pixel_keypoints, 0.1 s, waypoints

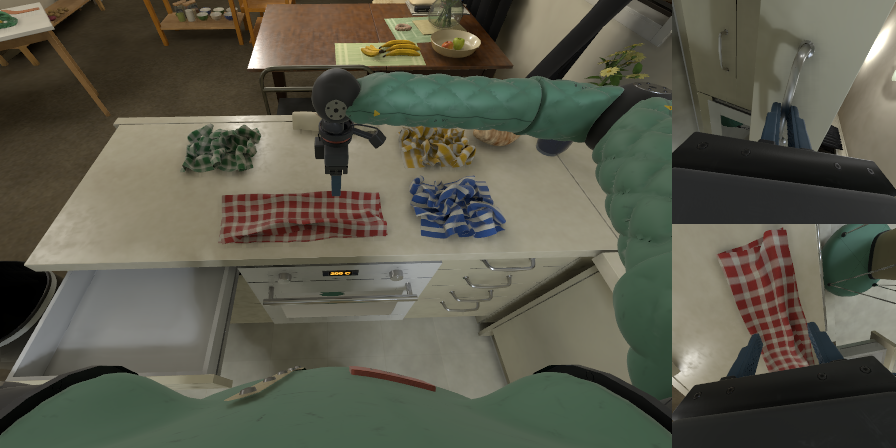R 0 -106 656, 0 57 82, 0 82 -57, 64. L -549 442 647, -3 -60 80, 1 -80 -60, 11. Base. Head 0 55. Camera 1583, 0 -57 -82

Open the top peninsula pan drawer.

R499371499499414499499452499 L226875487263784494268788484 B500500500 E499499
